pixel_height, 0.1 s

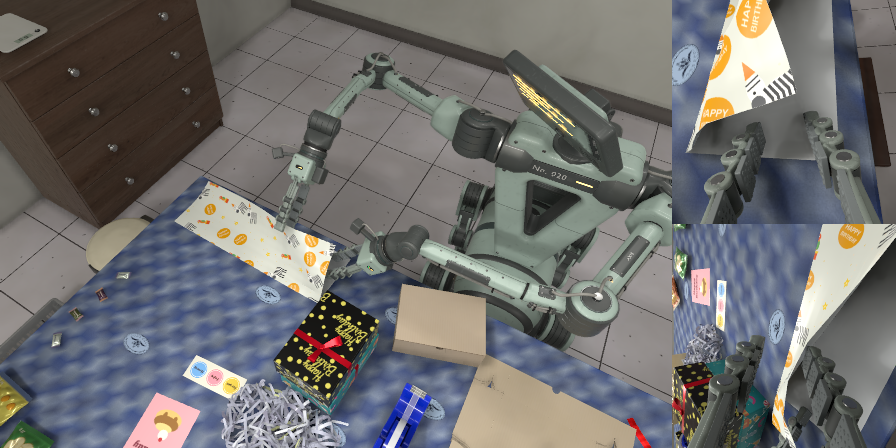R -112 854 658, -37 70 -62, 36 72 60, 39. L 5 948 599, -65 72 23, 33 0 95, 40. Camera 972, 0 79 61, 100 -1 0

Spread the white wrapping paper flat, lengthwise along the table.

R285221118500500500500 L334265017500500501500
